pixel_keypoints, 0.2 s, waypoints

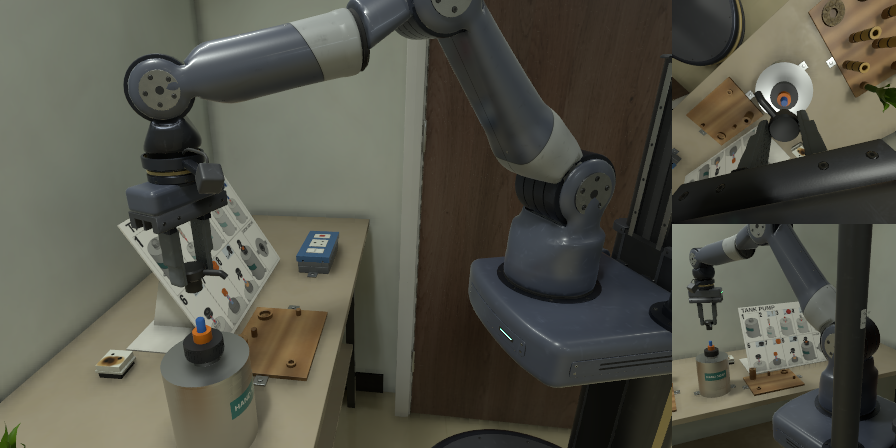R -186 58 561, 2 93 37, -49 33 -81, 34. Base. Camera 532, -2 -93 -37

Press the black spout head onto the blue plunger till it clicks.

R342444506363572481351582531 B500500500
